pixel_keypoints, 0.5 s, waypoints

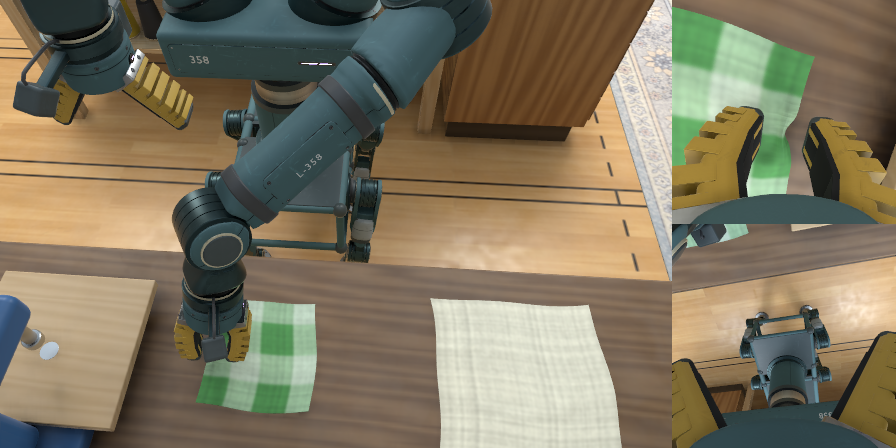R -226 -115 552, 3 55 84, -100 -5 7, 87. L -157 158 657, -13 78 61, -99 -8 -11, 31. Camera 671, -3 -55 -84

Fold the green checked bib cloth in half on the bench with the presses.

R242194500 L355588503355683514391683502
